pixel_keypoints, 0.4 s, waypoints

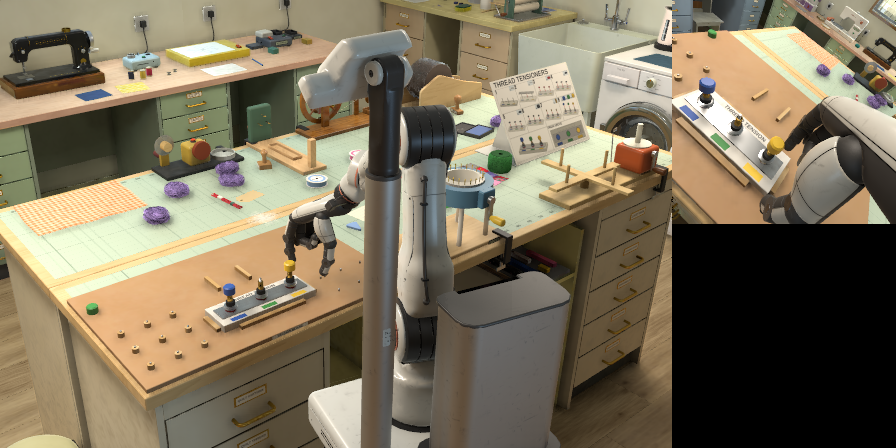R -66 93 1891, -8 93 36, -80 -28 54, 49, tips 21 20 176, 20 118 178, 9 61 105, -14 57 94, -30 55 84. Base. Camera 1042, 0 -89 -45

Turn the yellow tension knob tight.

R477495487484570488464559486t500500500i502491500m500500499r500500500l500500500 B500500500
